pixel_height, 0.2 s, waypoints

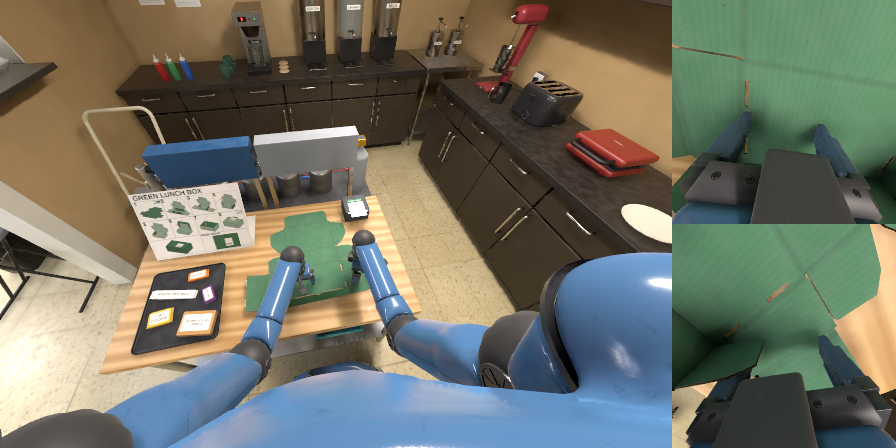R 94 867 424, 0 100 0, 25 0 97, 94. L -146 882 371, 0 100 1, 98 0 19, 90. Base. Camera 896, 0 79 61, 100 0 0

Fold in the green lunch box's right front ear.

R356268030500518500500 L300285001499500499499 B500500500
